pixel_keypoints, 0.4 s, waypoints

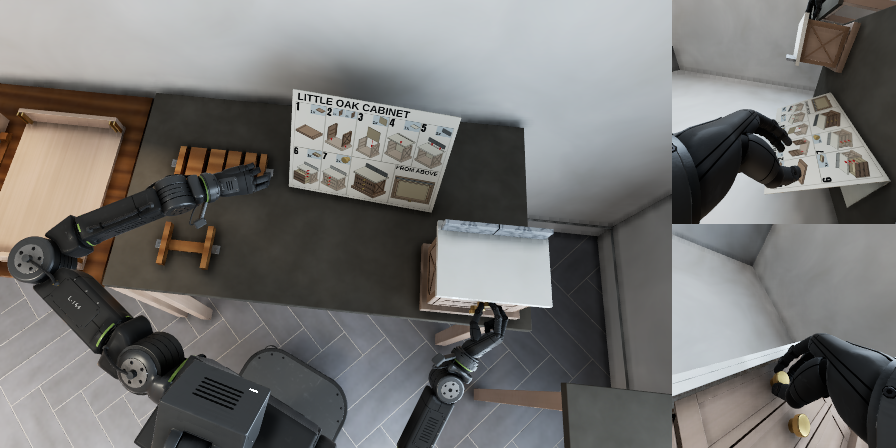R 348 190 1036, 10 -94 33, 85 -9 -52, 11, tips 11 29 103, 20 51 104, 0 53 104, -8 35 47, -18 35 43. L -185 -108 1062, 34 -34 88, -93 1 37, 28, tips 13 -19 104, 20 -59 105, 5 -60 106, -8 -34 55, -18 -33 50. Base. Camera 2087, 1 -33 -94

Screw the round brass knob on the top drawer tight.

R650702501641621502657621499t500499500i501501500m501501500r500500501l500499501 L394452500t500501500m500499500r500499500l501500499 B500500500
